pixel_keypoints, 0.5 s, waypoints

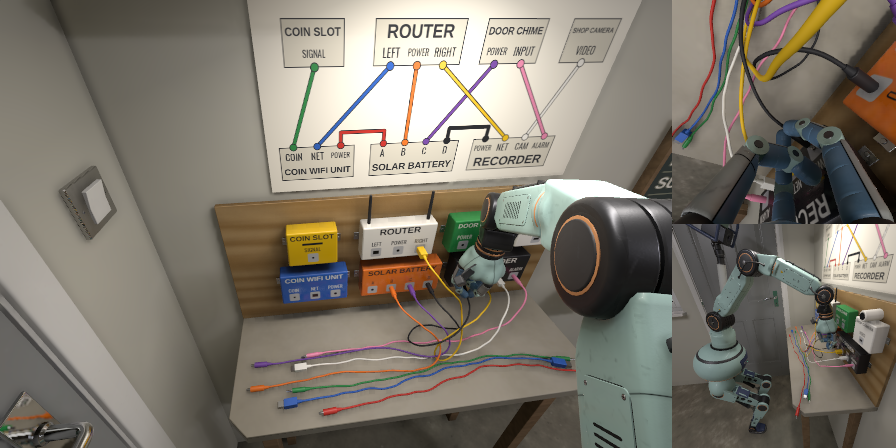R 326 173 745, 0 77 63, -13 -63 77, 12, tips 0 27 100, 6 4 145, -6 3 145. Base. Head -8 34. Camera 1428, 0 -83 -56

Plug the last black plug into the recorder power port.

R647552500635610504627590510i480498488m519498489 B500500500 E500501
